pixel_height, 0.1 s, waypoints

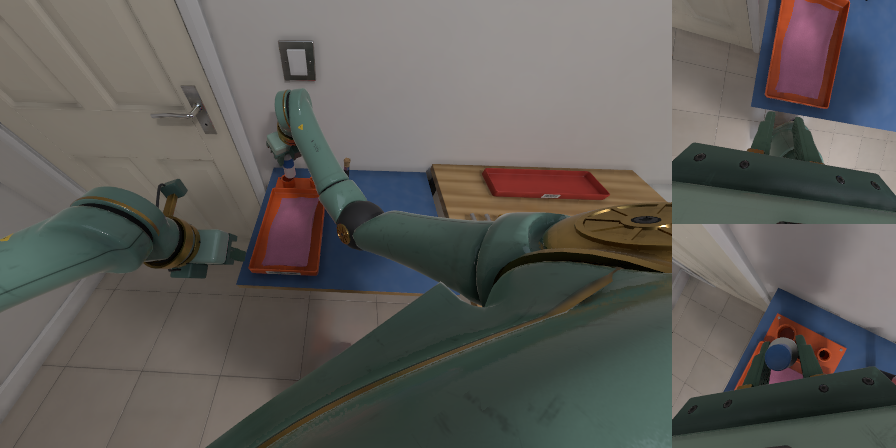R -148 428 558, -29 88 37, 80 1 60, 33. L -203 386 207, 15 92 36, 99 -13 -8, 26. Base. Camera 558, 0 81 59, 100 0 0

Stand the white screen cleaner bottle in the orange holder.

R282159109501500500490 L231255171500500500500 B500500500
